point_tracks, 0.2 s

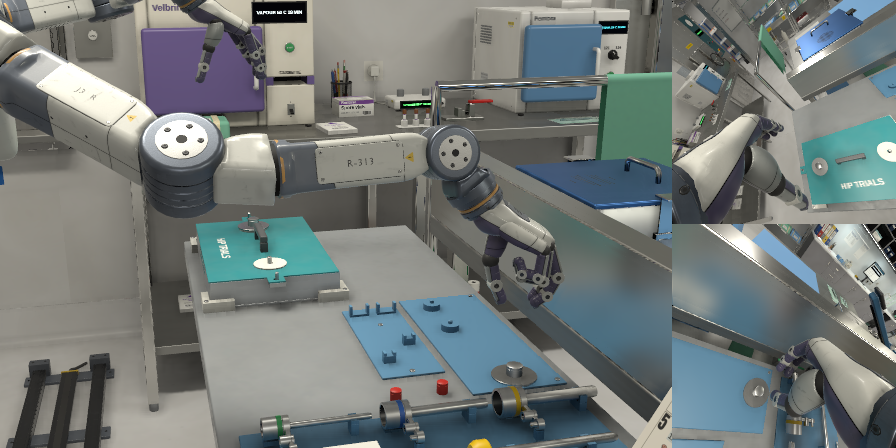R 241 94 1083, 0 96 29, 100 0 -3, 29, tips 15 25 124, 24 69 125, 6 68 125, -10 40 66, -21 39 59. L -191 -272 1486, 1 96 29, -88 14 -45, 96, tips 15 12 123, 21 -106 124, 4 -106 125, -13 -107 122, -28 -104 102. Base. Camera 526, -1 -96 -29
0: (522.5, 206.6, 1.049)
1: (498.5, 293.6, 1.084)
2: (535.4, 293.9, 1.082)
3: (0.015, 0.025, 0.124)
4: (0.024, 0.069, 0.125)
5: (0.006, 0.068, 0.125)
6: (-0.010, 0.040, 0.066)
7: (-0.021, 0.039, 0.059)
10: (227.4, 5.2, 1.452)
11: (199.8, 75.3, 1.460)
12: (259.7, 71.6, 1.512)
13: (0.015, 0.012, 0.123)
14: (0.021, -0.106, 0.124)
15: (0.004, -0.106, 0.125)
16: (-0.013, -0.107, 0.122)
17: (-0.028, -0.104, 0.102)
base: (0.000, 0.000, 0.000)

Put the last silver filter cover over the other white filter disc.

0: (522.7, 217.7, 1.049)
1: (498.6, 304.3, 1.084)
2: (535.4, 304.6, 1.083)
3: (0.015, 0.024, 0.124)
7: (-0.022, 0.040, 0.059)
10: (227.6, 5.2, 1.449)
11: (200.1, 75.4, 1.458)
12: (260.0, 71.6, 1.510)
base: (0.000, 0.000, -0.001)
